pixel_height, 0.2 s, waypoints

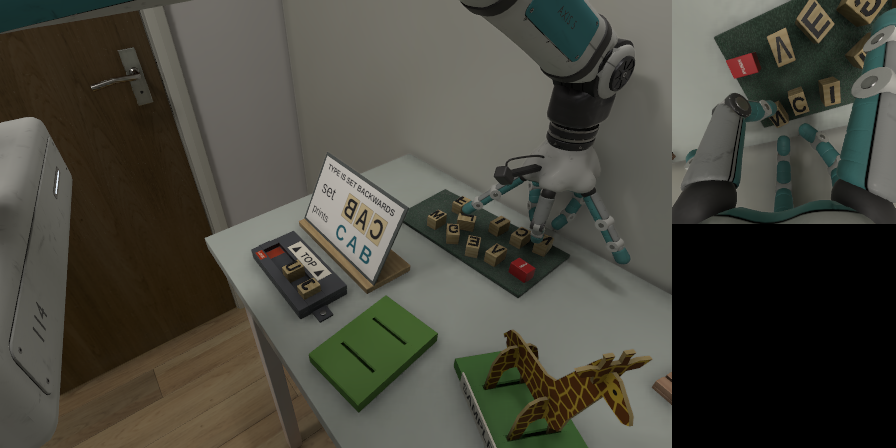R 307 428 519, 0 100 0, 60 0 80, 39, tips 0 -28 147, 112 -37 130, 17 22 146, -17 22 146, -112 -37 129. Base. Camera 482, -4 61 79, 100 7 0

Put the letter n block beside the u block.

R541228048500501500501i500500500m499499500r500500500l500500500 B500500500
